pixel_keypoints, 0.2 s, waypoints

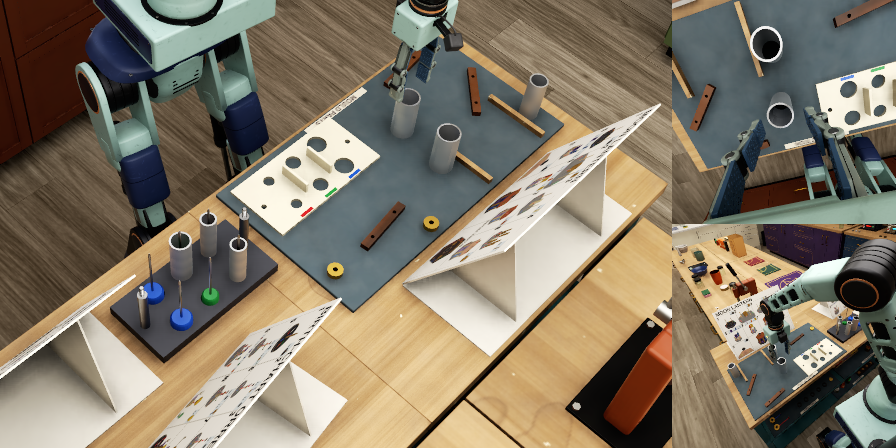R 132 -253 1916, -9 58 81, -69 55 -47, 59. Base. Camera 1539, 9 -58 -81

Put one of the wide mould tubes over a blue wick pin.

R585211501590267501561300501 B500500500
